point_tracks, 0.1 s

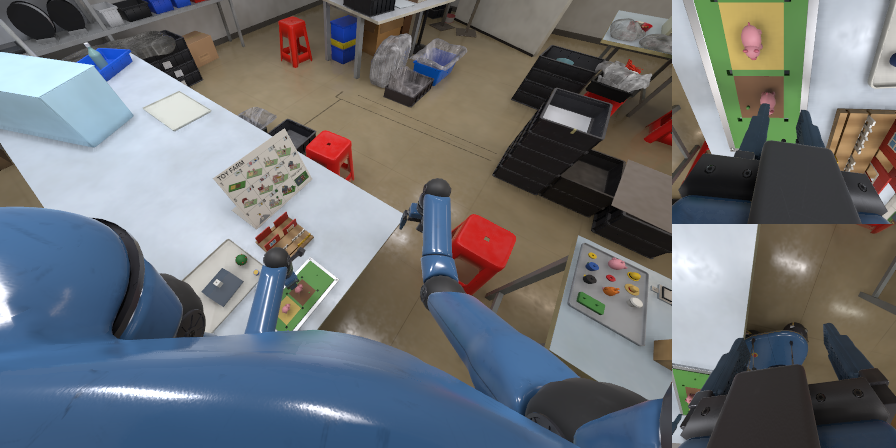R 310 15 878, 0 53 85, 97 19 -12, 94. L -178 224 869, 0 52 85, -65 -65 40, 36. Base. Camera 951, 0 -53 -85
0: (424.4, 209.1, 0.776)
1: (399.3, 224.1, 0.884)
2: (428.9, 229.7, 0.871)
10: (282.8, 270.2, 0.766)
11: (285.1, 275.5, 0.880)
12: (293.2, 286.3, 0.857)
base: (0.000, 0.000, 0.000)

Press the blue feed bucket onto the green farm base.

0: (424.3, 209.0, 0.776)
1: (399.3, 224.0, 0.885)
2: (428.8, 229.6, 0.871)
10: (272.3, 265.7, 0.776)
11: (277.8, 270.6, 0.892)
12: (281.5, 283.5, 0.864)
